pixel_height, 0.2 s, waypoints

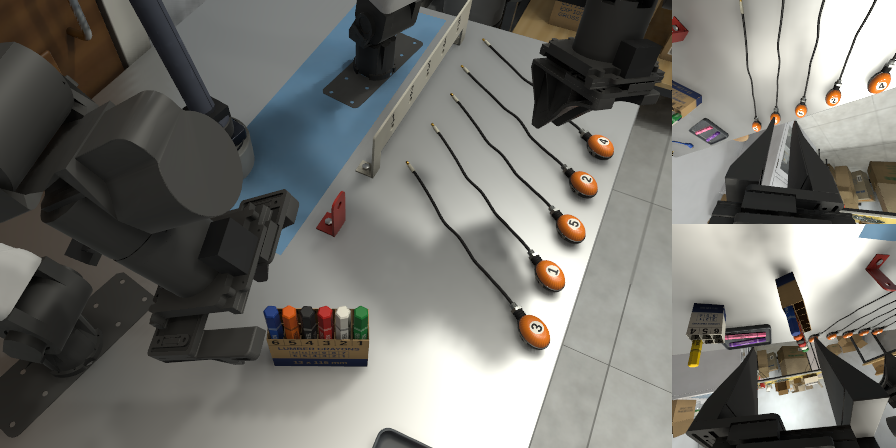R -90 427 207, 56 83 -4, 19 -8 98, 75. L 228 427 446, -7 96 -28, 95 15 28, 24. Camera 571, -2 82 58, 100 2 0

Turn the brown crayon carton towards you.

R251301138496489487500 L529124151490522500500
